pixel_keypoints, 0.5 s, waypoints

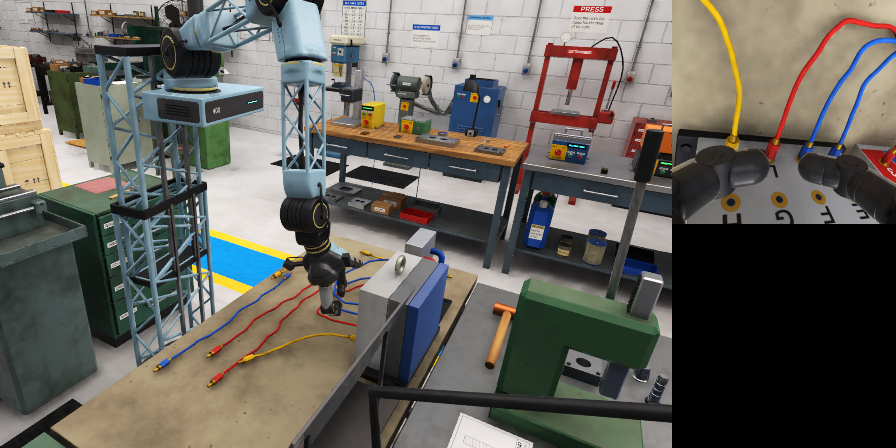R 10 193 1113, 28 77 57, 21 -63 75, 20, tips 0 -23 158, 30 124 157, 0 21 160, -30 122 159. Base. Camera 746, 5 -92 -40

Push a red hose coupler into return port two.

R483525578495580579490564582t500501500i500501500m500500500r500503497 B500500500
